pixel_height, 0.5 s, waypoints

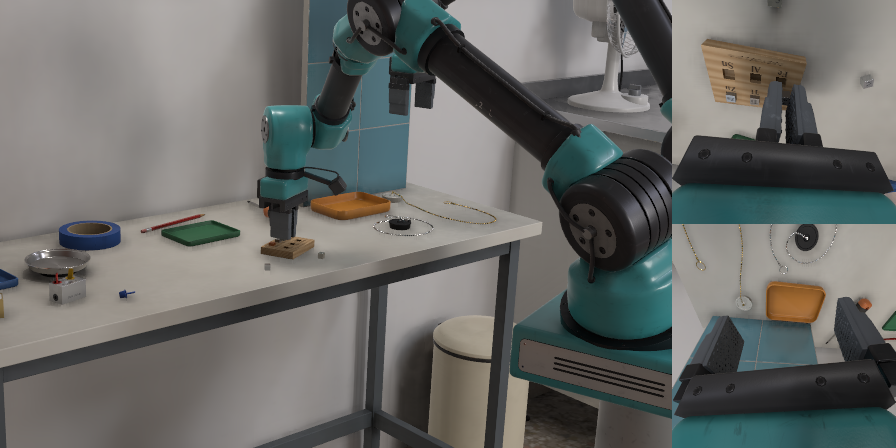R 165 380 2214, 0 100 0, -53 0 -85, 94. L -75 576 1958, 0 100 0, -41 0 -91, 9. Camera 622, 1 27 96, 100 -4 0

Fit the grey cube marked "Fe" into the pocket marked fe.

R411104242 L285235035500500500491
